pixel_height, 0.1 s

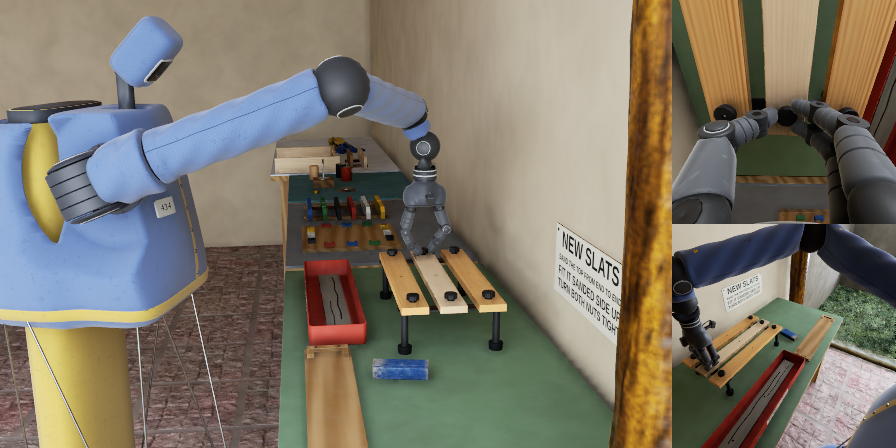R 219 512 1900, 0 100 1, -100 0 -1, 15, tips 0 -19 176, 15 18 177, -15 19 178. Base. Camera 650, -1 23 97, 100 3 0

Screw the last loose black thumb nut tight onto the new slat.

R424245140499547500485t500519492i500486495m500486495 B500500500
